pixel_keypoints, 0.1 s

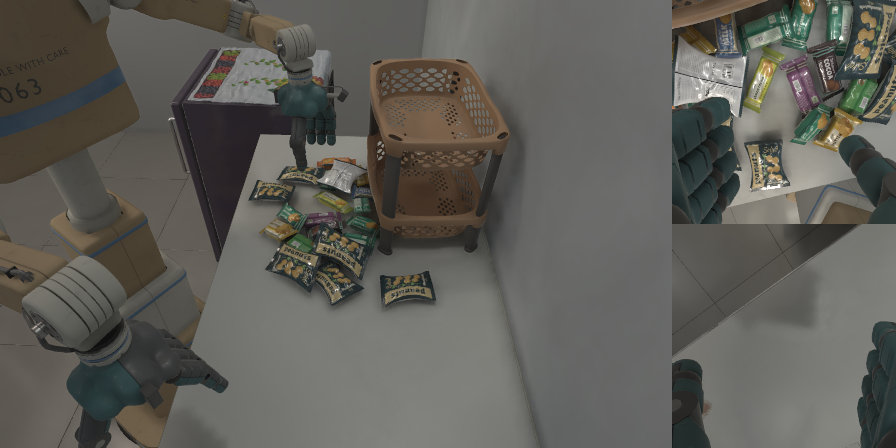R -271 273 658, 1 72 69, 61 -55 57, 156, tips 0 -96 181, 43 93 184, 14 93 184, -14 93 184, -43 93 184. L -70 -203 1189, 8 78 62, -25 61 -75, 103, tips 0 69 181, 43 -60 184, 14 -60 184, -14 -60 184, -43 -60 184. Camera 892, -1 -72 -69

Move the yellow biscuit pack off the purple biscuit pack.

R288716500260851500362711500 L470349514472426522478395510t500490500i500511500m500511500r500511500l500511500
